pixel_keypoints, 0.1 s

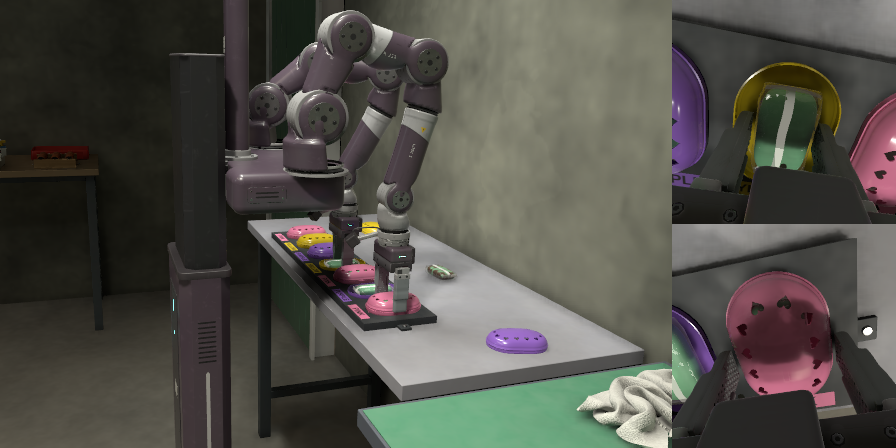R 117 160 1412, -3 97 23, 33 23 -92, 86. L 17 96 1708, -3 97 23, 33 23 -92, 54. Base. Camera 520, 3 -97 -23

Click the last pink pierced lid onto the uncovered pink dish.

R555528500543596502564622498 L507486500512560497500548503 B500500500
